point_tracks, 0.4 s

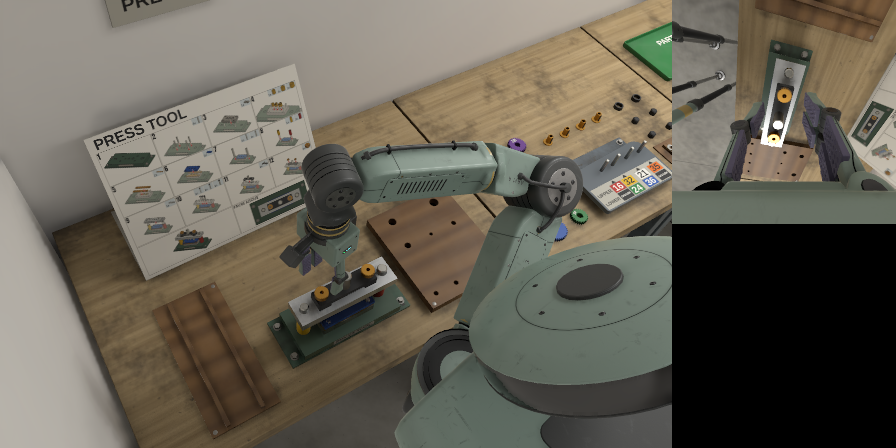R -20 81 1005, -6 58 81, -69 -61 38, 50. Base. Camera 1931, 6 -57 -82
0: (326.4, 231.1, 0.908)
1: (337.4, 286.0, 0.992)
2: (308.5, 258.7, 1.019)
base: (0.000, 0.000, 0.000)

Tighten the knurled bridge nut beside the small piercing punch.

done
